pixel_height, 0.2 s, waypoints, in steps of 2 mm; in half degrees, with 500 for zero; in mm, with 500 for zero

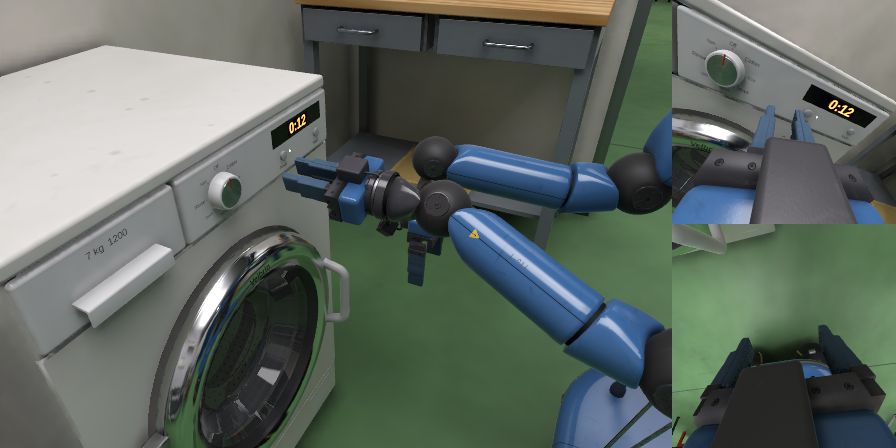R 156 606 761, 0 100 0, 47 0 88, 94. L -67 353 661, -88 0 47, 45 -26 85, 26. Camera 1118, -2 56 83, 100 3 0

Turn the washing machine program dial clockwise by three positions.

R424262256 L274185385500500500540
